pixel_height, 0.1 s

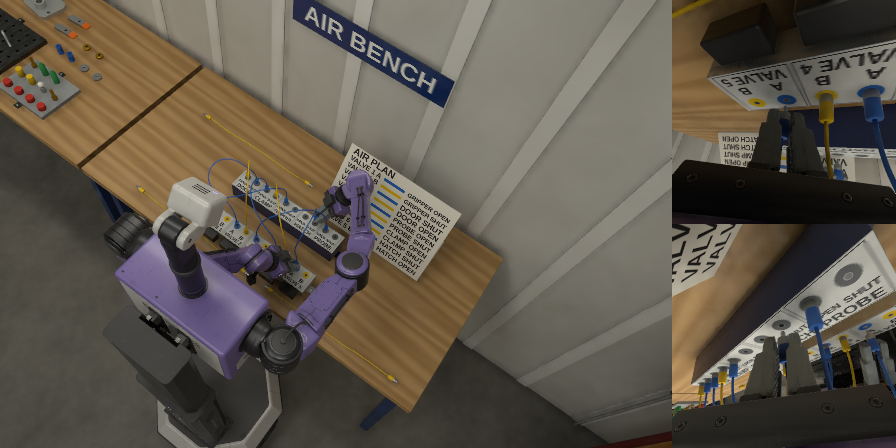R 110 1548 865, -55 82 -14, 25 0 -97, 13. L 33 1579 702, 58 77 27, -42 0 91, 13. Base. Camera 1657, 9 87 48, 99 -11 0

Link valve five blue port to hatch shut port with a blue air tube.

R318216109500500500487 L293264078500500500487 B500500500
